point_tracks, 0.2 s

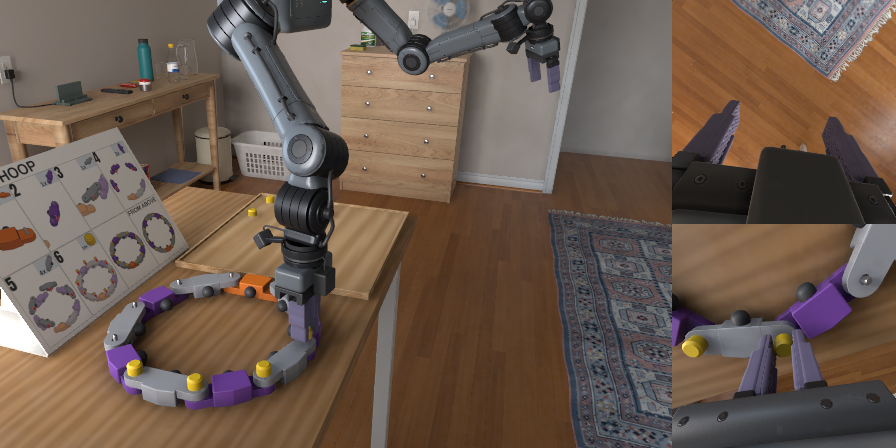R -50 166 890, -2 92 40, 47 -34 81, 21. L 584 -399 1561, 29 80 53, 18 50 -85, 94. Base. Camera 561, 2 -92 -40
0: (303.6, 260.0, 0.842)
1: (297.2, 333.4, 0.873)
2: (310.4, 320.7, 0.906)
10: (539.6, 39.0, 1.497)
11: (554.0, 86.6, 1.512)
12: (533.8, 75.2, 1.609)
base: (0.000, 0.000, 0.000)

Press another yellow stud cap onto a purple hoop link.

0: (303.3, 262.9, 0.843)
1: (300.4, 332.8, 0.883)
2: (306.9, 326.6, 0.899)
10: (539.7, 38.9, 1.497)
11: (554.1, 86.5, 1.512)
12: (533.9, 75.1, 1.609)
